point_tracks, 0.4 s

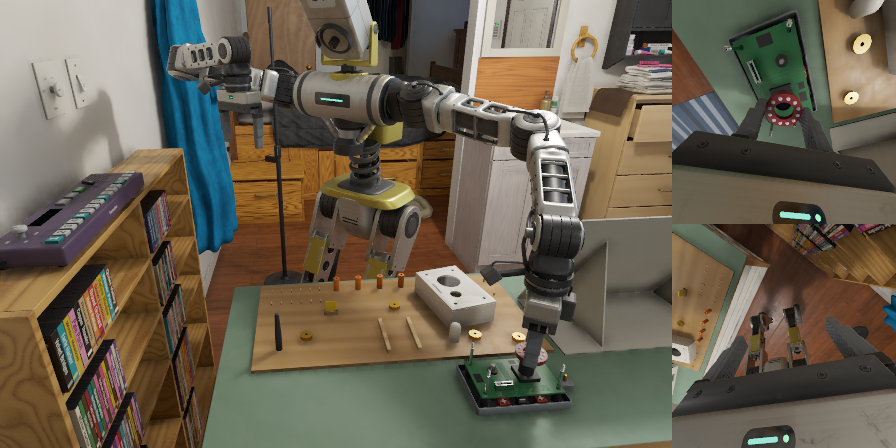R -234 -211 1091, 1 92 40, -78 -25 58, 110. L 327 209 727, 0 92 40, 44 -36 82, 49. Base. Camera 569, 0 -92 -40
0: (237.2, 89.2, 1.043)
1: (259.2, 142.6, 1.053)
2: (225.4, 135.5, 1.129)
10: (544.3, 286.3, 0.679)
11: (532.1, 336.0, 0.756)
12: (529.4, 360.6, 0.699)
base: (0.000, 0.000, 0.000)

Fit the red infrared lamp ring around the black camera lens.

10: (541.4, 294.1, 0.684)
11: (529.2, 344.0, 0.757)
12: (527.0, 366.2, 0.707)
